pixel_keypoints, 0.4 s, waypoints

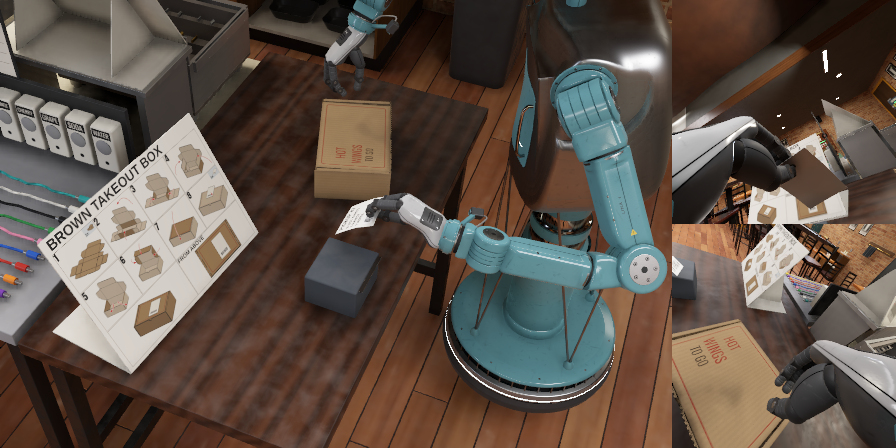R 31 -311 1928, 19 78 60, -94 32 -11, 18, tips 15 30 124, 21 64 125, 4 64 125. L 78 -23 1613, -77 1 64, 53 57 63, 0, tips 15 -43 123, 21 -53 125, 4 -56 124. Base. Camera 2078, 2 -71 -71

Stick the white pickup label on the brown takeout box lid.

R502224500519293499505299500t500499500i500500500m500500500 L589417552539427545533416542t501490496i499510496m500503499 B500500500
